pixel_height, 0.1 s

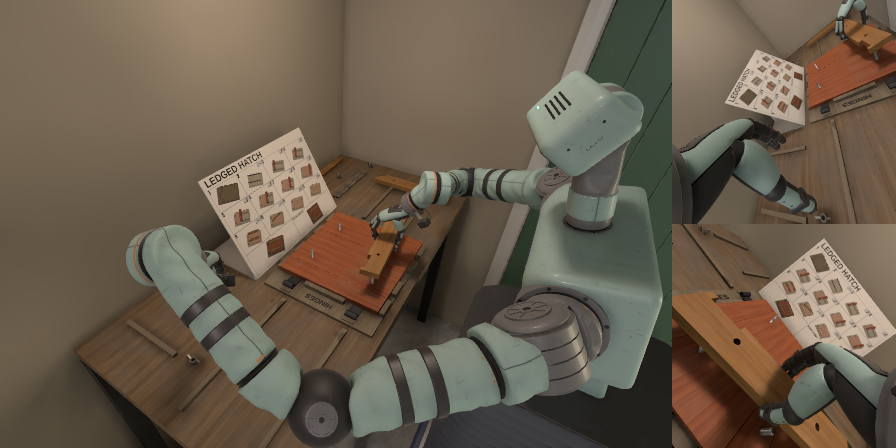R 146 612 752, 1 100 0, -92 1 39, 45, tips 13 11 104, 18 68 105, 3 68 105. L -220 501 457, 0 100 1, 6 1 -100, 74, tips 12 4 104, 18 -82 105, 3 -83 105. Base. Camera 713, 1 60 80, 100 -1 0

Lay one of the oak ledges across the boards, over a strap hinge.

R383245096500512501485t501522496i500485498m500492499 L214290211t500500500m500500500
